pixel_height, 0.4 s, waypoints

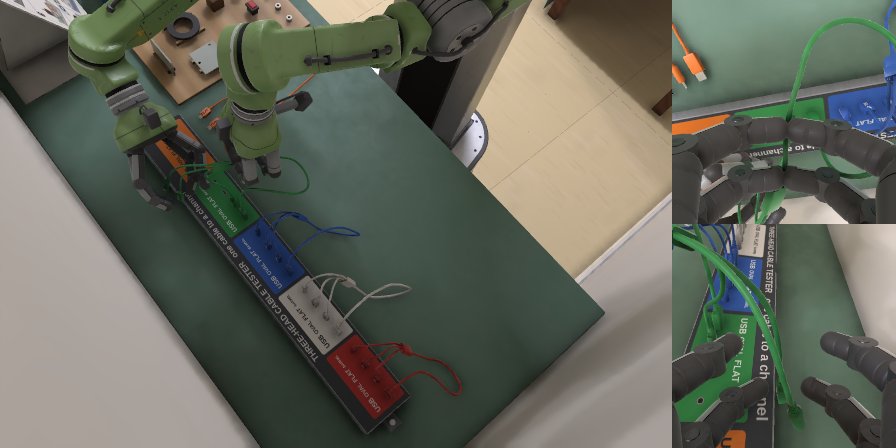R -195 902 395, 47 53 -71, -77 -16 -62, 53, tips 19 -36 147, 18 33 147, -18 20 147, -18 -20 147. L -83 841 422, -10 99 -4, 44 1 -90, 0, tips 18 8 131, 18 -5 131, -18 -6 131, -18 7 131. Base. Camera 980, 6 93 36, 100 -6 0

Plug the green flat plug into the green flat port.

R180192078500500499499t500500500i500500500m500501500r500500500 L248161139500501500500t500485489i500522483m500522483r500479484 B500500500
